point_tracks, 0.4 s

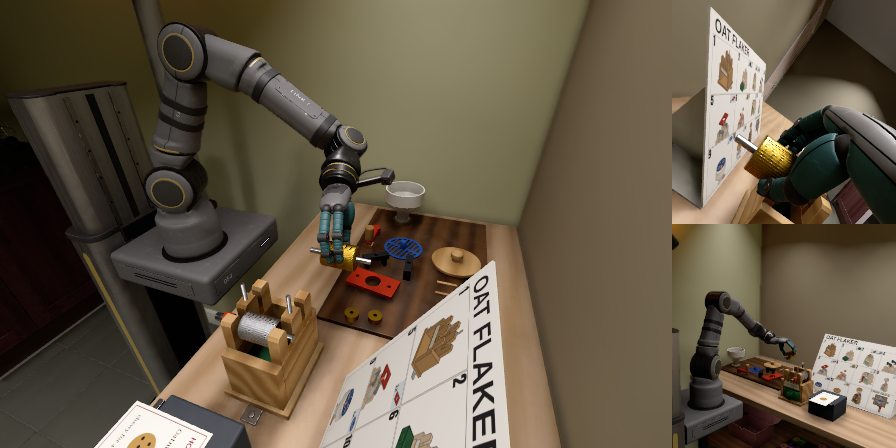R 7 45 465, 6 100 -4, -32 -2 -95, 32, tips 12 16 105, 18 60 105, 3 60 105. Base. Camera 453, -2 -86 -51
0: (334.8, 173.1, 0.470)
1: (344.5, 252.2, 0.489)
2: (333.8, 254.7, 0.440)
3: (0.012, 0.016, 0.105)
4: (0.018, 0.060, 0.105)
5: (0.003, 0.060, 0.105)
base: (0.000, 0.000, 0.000)

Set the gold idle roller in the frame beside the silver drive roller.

0: (279.4, 182.6, 0.451)
1: (282.2, 267.6, 0.442)
2: (269.7, 265.5, 0.408)
3: (0.015, 0.042, 0.097)
4: (0.017, 0.044, 0.100)
5: (0.003, 0.052, 0.102)
